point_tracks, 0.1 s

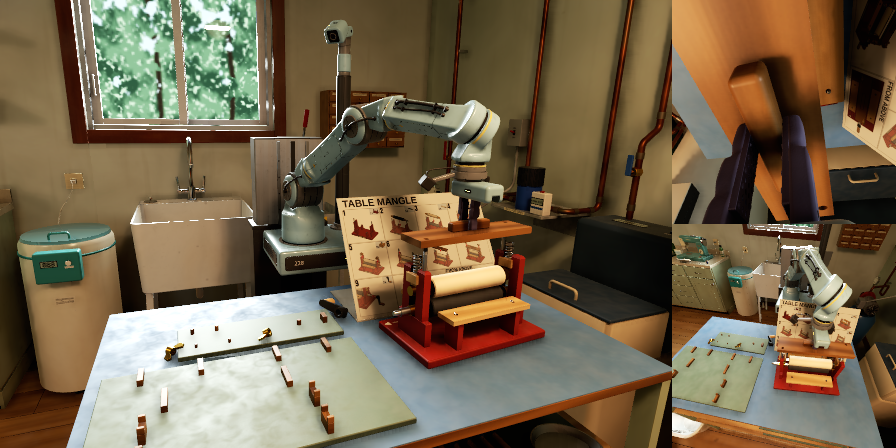R 268 -5 892, -1 97 24, -42 -22 88, 17. Base. Camera 454, 1 -97 -23
0: (468.8, 162.8, 0.863)
1: (470.1, 222.7, 0.876)
2: (457.8, 218.8, 0.908)
base: (0.000, 0.000, 0.000)

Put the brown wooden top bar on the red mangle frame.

0: (468.4, 162.8, 0.861)
1: (466.6, 221.9, 0.882)
2: (460.0, 219.8, 0.899)
